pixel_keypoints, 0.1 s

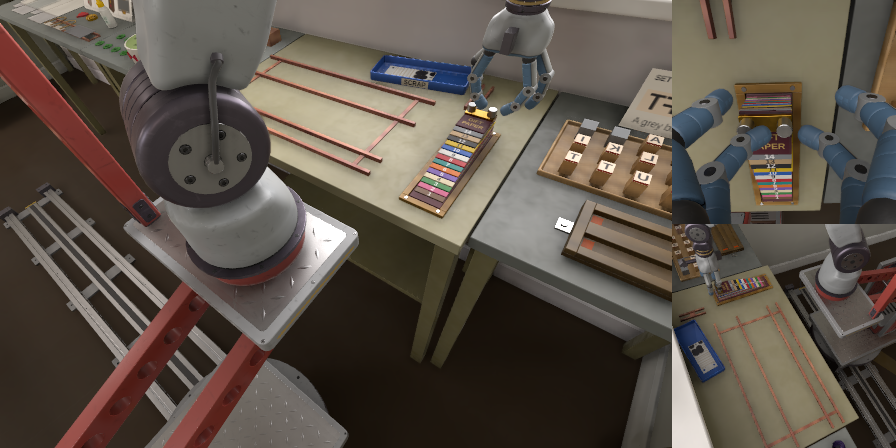R 296 -228 598, 12 61 79, 79 43 -45, 82, tips 18 -49 147, 18 50 147, -18 20 146, -18 -20 147. Base. Camera 1225, -11 -61 -78

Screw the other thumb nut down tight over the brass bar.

R675206506625311486688312525t500499500i500500500m500500500r500500500 B500500500
